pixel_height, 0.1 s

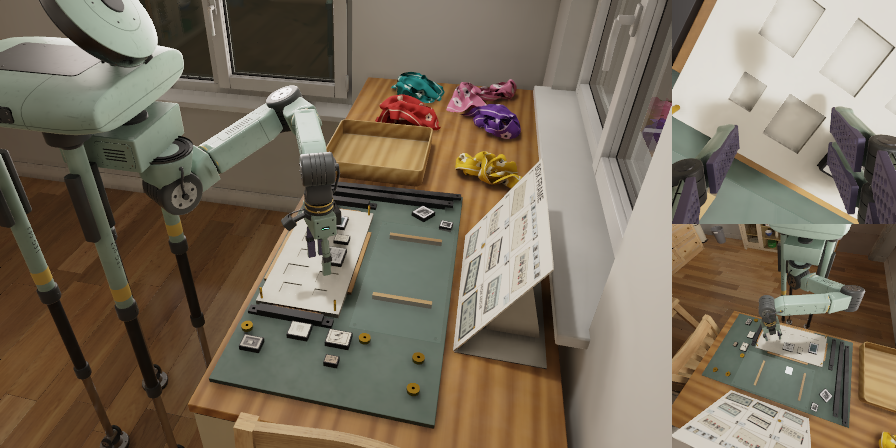R -47 825 993, 0 100 1, -33 -1 94, 63. Base. Camera 922, -1 59 81, 100 2 0

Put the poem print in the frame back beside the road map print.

R314272097499465500497 B500500500
